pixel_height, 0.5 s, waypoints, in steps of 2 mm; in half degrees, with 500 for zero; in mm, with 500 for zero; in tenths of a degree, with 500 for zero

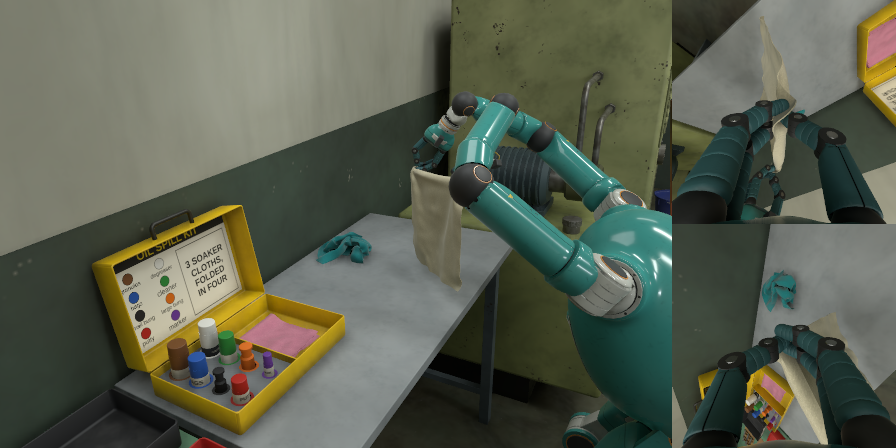R 230 445 1582, -51 81 28, 81 57 -15, 0, tips 0 -2 143, 12 -2 144, -12 4 147. L 307 443 1357, -38 90 23, -88 -27 -40, 0, tips 0 2 145, 12 -3 146, -12 -1 146. Base. Camera 1643, -2 37 93, 100 6 0

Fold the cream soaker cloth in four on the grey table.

R414166597510489496500t500526481i500482489m500473484 L473182599507476491500t500469477i500526484m500525484 B500500500
